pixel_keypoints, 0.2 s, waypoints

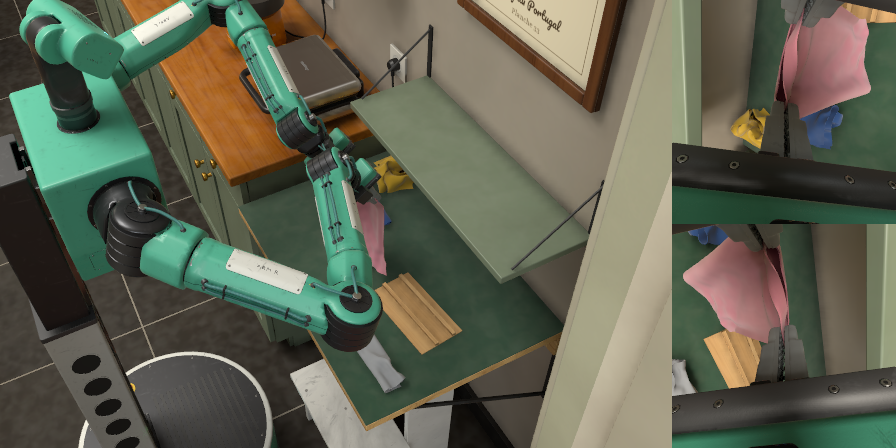R 87 -62 1747, 49 25 83, 70 -69 -20, 3. L 45 -119 1803, 62 43 65, -69 69 20, 2. Base. Camera 1504, -5 -69 -72

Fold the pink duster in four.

R512435500534462500539455500 L486387500516427500520421500
